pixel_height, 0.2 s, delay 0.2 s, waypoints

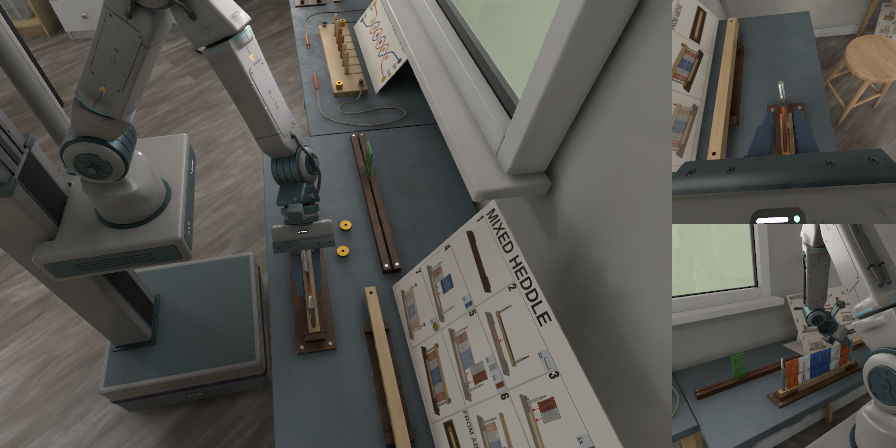R -57 670 369, 10 67 -73, -99 0 -14, 22. Camera 790, -1 79 61, 100 1 0

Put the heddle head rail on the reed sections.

R308282140502500500500
